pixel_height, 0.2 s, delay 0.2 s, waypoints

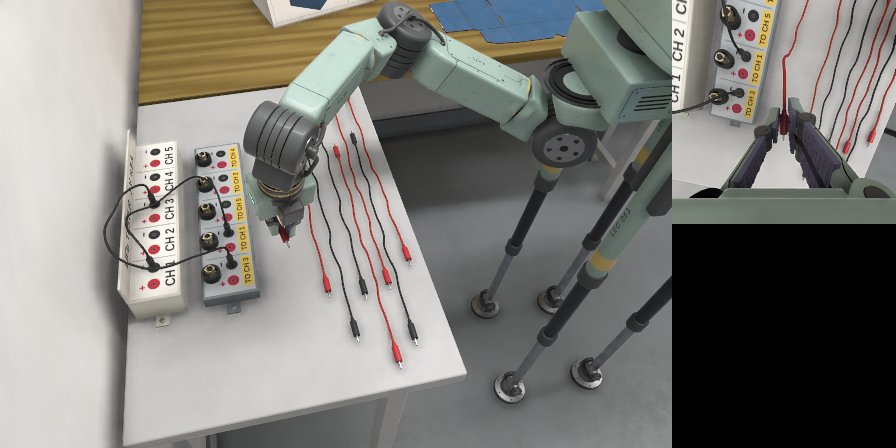R -92 645 502, -11 97 23, 90 0 43, 10. Base. Camera 772, 0 79 61, 100 0 0

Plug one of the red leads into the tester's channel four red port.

R243174167520459516498 B500500500
